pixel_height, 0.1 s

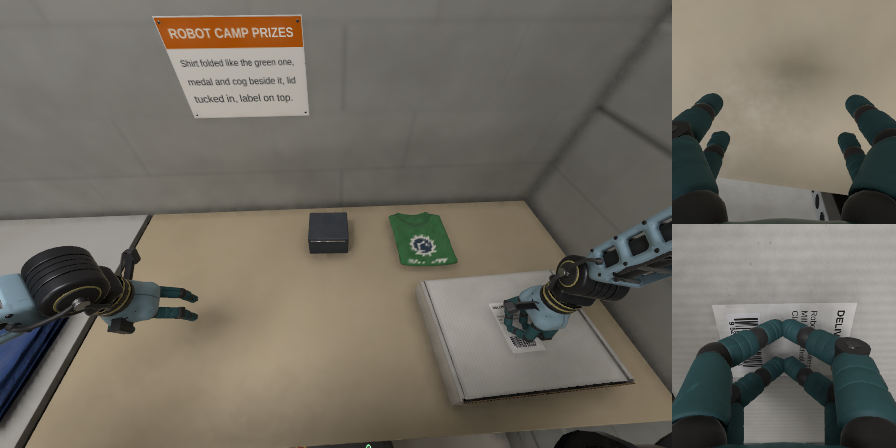R 417 602 222, -1 100 2, -9 -2 100, 0, tips 19 -7 129, 19 5 129, -19 6 129, -19 -6 129. L -349 513 210, -4 98 21, 98 0 21, 99, tips 19 58 131, 19 -57 132, -19 -58 131, -19 58 131. Base. Head -3 49. Camera 678, 0 75 66, 100 0 0

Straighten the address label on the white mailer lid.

R516324074500500500508t500492502i500508502m500508502r500492502 L161312166500500500501t500500500i500499500m500501499r500500500 B500500500
